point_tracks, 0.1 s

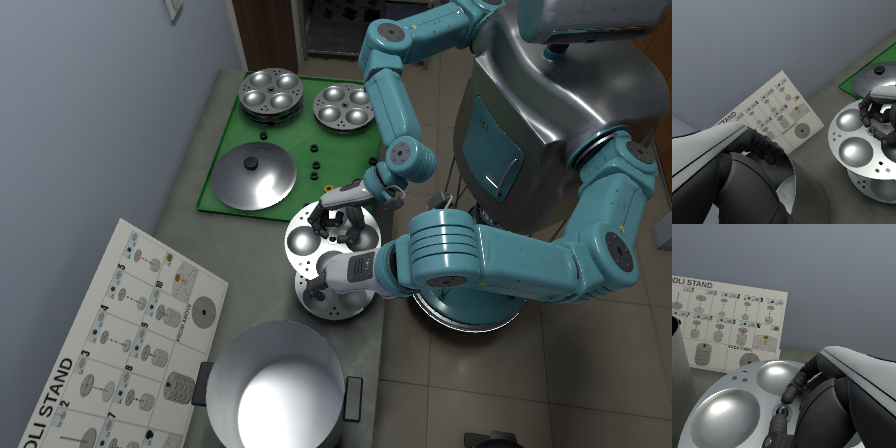R -8 34 882, -18 87 46, -93 -30 20, 8, tips 17 31 107, 18 62 108, 6 45 63. L 35 97 665, 14 44 89, 99 2 -17, 96, tips 15 12 123, 21 -106 124, 4 -106 125. Base. Camera 989, -2 -52 -86
0: (342.6, 184.0, 0.827)
1: (337.4, 242.6, 0.879)
2: (324.1, 238.2, 0.885)
3: (0.017, 0.031, 0.107)
4: (0.018, 0.062, 0.108)
5: (0.006, 0.045, 0.063)
10: (350.4, 258.6, 0.559)
11: (399.6, 291.3, 0.655)
12: (320.3, 287.5, 0.675)
13: (0.015, 0.012, 0.123)
14: (0.021, -0.106, 0.124)
15: (0.004, -0.106, 0.125)
base: (0.000, 0.000, 0.000)

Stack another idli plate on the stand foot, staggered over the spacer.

0: (342.2, 195.1, 0.858)
1: (335.5, 250.5, 0.911)
2: (326.2, 247.4, 0.915)
3: (0.016, 0.036, 0.104)
4: (0.019, 0.054, 0.104)
5: (0.006, 0.045, 0.064)
10: (350.1, 258.9, 0.559)
11: (399.4, 291.5, 0.656)
12: (320.1, 287.7, 0.675)
